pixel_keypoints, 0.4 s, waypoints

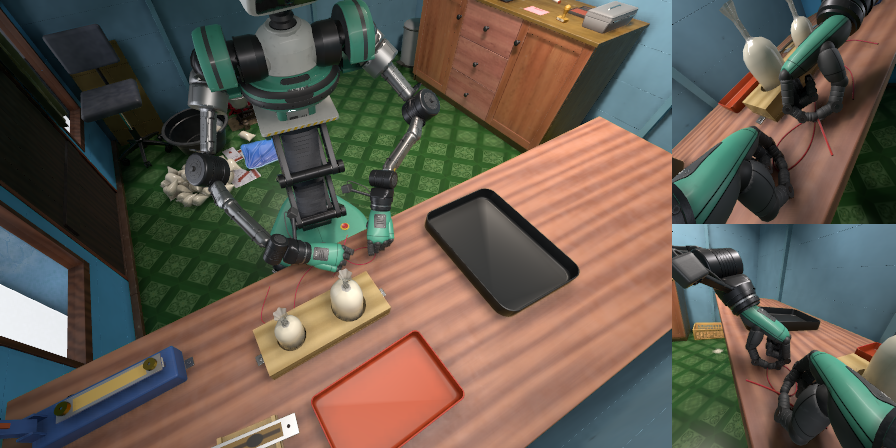R 23 87 908, 41 16 90, 91 4 -42, 0, tips 18 39 107, 19 51 108, 7 45 63, -10 43 56, -22 42 51. L 106 78 938, -4 64 77, 4 -77 64, 0, tips 18 -39 106, 19 -50 108, 7 -45 63, -10 -41 57, -22 -42 51. Base. Camera 796, -5 -60 -80

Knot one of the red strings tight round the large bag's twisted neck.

R489536500t501508495i502492494m500500501r500500500l500500500 L538498497t501493496i502507495m500500500r500498499l501501500 B500500500
